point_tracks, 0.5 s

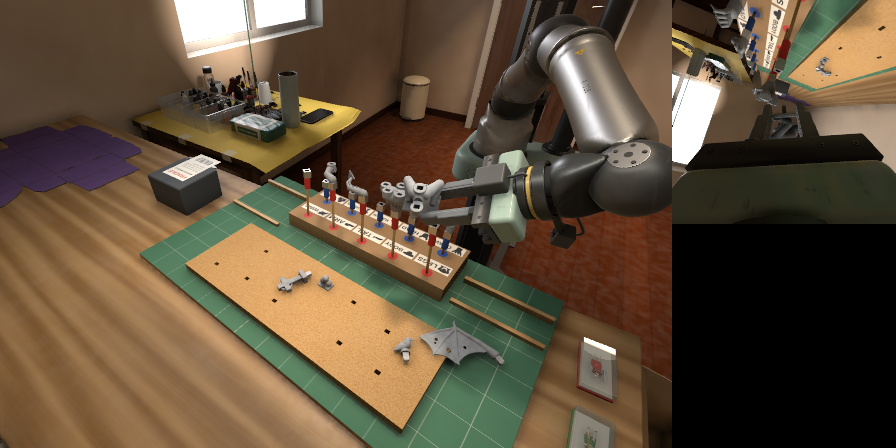R 142 -26 511, -72 9 69, -34 83 -45, 33. Base. Camera 491, 0 -79 -61
0: (522.2, 192.9, 0.427)
1: (436.4, 190.7, 0.523)
2: (428.6, 220.2, 0.499)
base: (0.000, 0.000, 0.000)

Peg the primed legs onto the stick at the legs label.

0: (531.9, 200.1, 0.438)
1: (449.7, 199.2, 0.539)
2: (437.2, 217.2, 0.510)
